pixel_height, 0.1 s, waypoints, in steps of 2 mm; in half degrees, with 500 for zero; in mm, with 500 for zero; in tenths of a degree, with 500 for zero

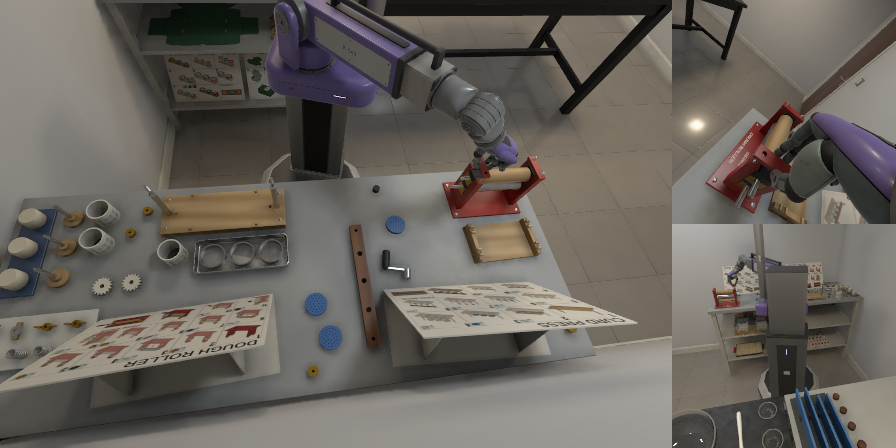R 438 652 503, 3 100 1, 99 -3 12, 15, tips 14 31 122, 23 61 123, 6 61 122, -8 28 64, -17 31 57. Base. Camera 1705, 6 90 43, 100 -7 0

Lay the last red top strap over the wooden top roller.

R483164525500501499486t502515495i499494498m501494498r500500499l501500501 B500500500
